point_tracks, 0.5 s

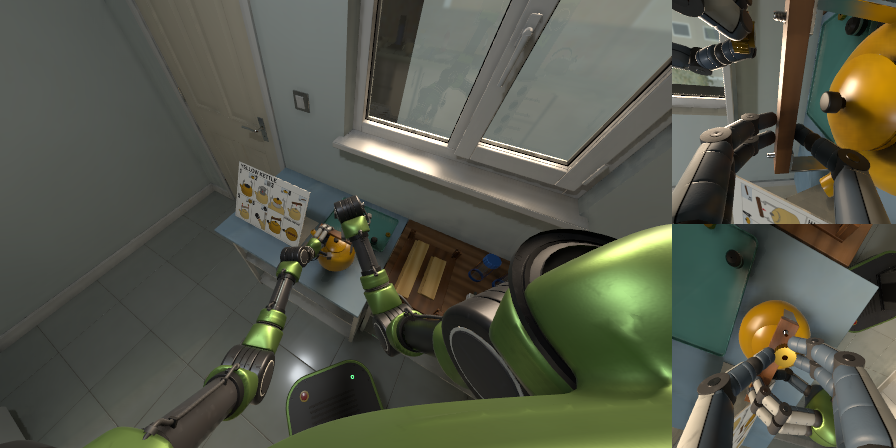R 41 37 887, 1 60 80, -2 80 -60, 15, tips 0 -17 145, 12 13 145, -12 17 147. L -31 30 950, 51 -59 62, -7 70 71, 15, tips 0 16 145, 12 -16 146, -12 -16 146. Base. Head -18 52. Camera 950, 0 -61 -79
0: (346.4, 213.1, 0.791)
1: (345.3, 228.8, 0.897)
2: (345.4, 236.1, 0.876)
3: (0.000, -0.017, 0.145)
4: (0.012, 0.013, 0.145)
5: (-0.012, 0.017, 0.147)
10: (311.4, 248.8, 0.875)
11: (327.6, 232.9, 0.963)
12: (328.0, 227.4, 0.938)
13: (0.000, 0.016, 0.145)
14: (0.012, -0.016, 0.146)
15: (-0.012, -0.016, 0.146)
base: (0.000, 0.000, 0.000)
head: (-0.317, 0.916)

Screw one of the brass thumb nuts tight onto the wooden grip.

0: (346.4, 213.1, 0.791)
1: (345.4, 230.3, 0.893)
2: (345.4, 234.6, 0.880)
3: (0.000, -0.012, 0.143)
4: (0.012, 0.011, 0.144)
5: (-0.012, 0.009, 0.144)
10: (311.4, 250.1, 0.881)
11: (327.5, 233.0, 0.963)
12: (327.8, 229.8, 0.949)
13: (0.000, -0.002, 0.136)
14: (0.012, 0.001, 0.139)
15: (-0.012, 0.001, 0.139)
